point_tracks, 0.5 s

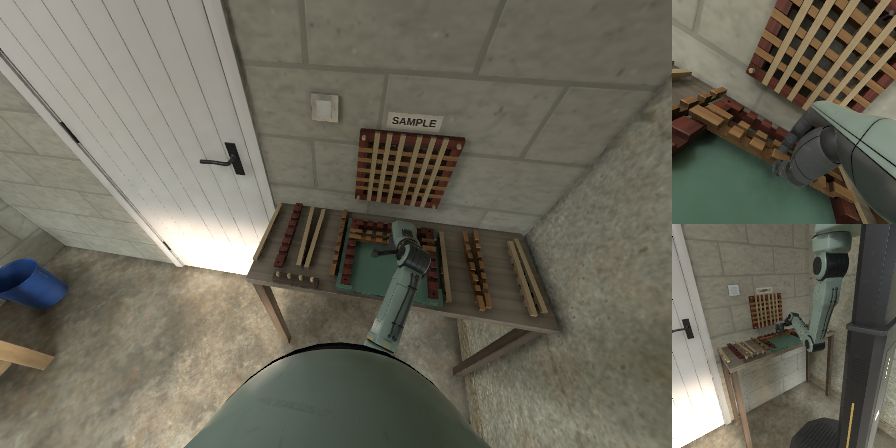R 207 65 933, -3 37 93, 22 -90 37, 3, tips 20 40 148, 21 70 150, 8 54 75, -13 52 68. Base. Head 1 49. Camera 796, 0 -66 -76
0: (399.9, 229.4, 0.821)
1: (390.7, 243.6, 0.928)
2: (391.5, 237.8, 0.937)
3: (0.020, 0.040, 0.148)
4: (0.021, 0.070, 0.150)
5: (0.008, 0.054, 0.075)
6: (-0.013, 0.052, 0.068)
base: (0.000, 0.000, 0.000)
head: (0.022, 0.856)

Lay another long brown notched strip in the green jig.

0: (400.1, 226.6, 0.828)
1: (390.6, 244.2, 0.928)
2: (391.3, 239.4, 0.938)
3: (0.021, 0.050, 0.145)
4: (0.023, 0.060, 0.147)
head: (0.022, 0.859)
